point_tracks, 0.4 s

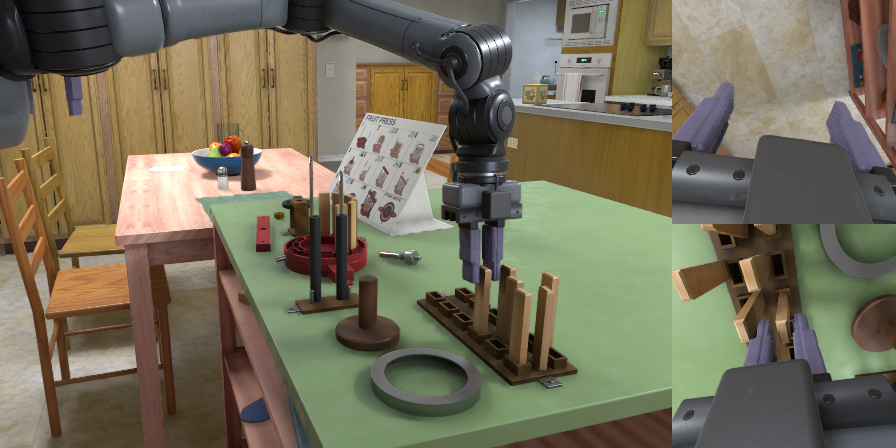R 198 65 795, 3 99 15, -95 8 -30, 21. L -545 -221 1113, 0 96 27, 98 5 -19, 94. Base. Camera 380, 0 -96 -27
0: (480.5, 183.0, 0.777)
1: (493.3, 269.1, 0.802)
2: (466.8, 272.3, 0.789)
10: (41.3, 41.7, 1.081)
11: (76.5, 107.8, 1.102)
12: (23.7, 107.0, 1.124)
base: (0.000, 0.000, 0.000)

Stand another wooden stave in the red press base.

0: (480.2, 186.0, 0.779)
1: (486.5, 272.6, 0.800)
2: (473.5, 274.2, 0.794)
10: (41.4, 41.6, 1.081)
11: (76.6, 107.6, 1.102)
12: (23.8, 106.9, 1.124)
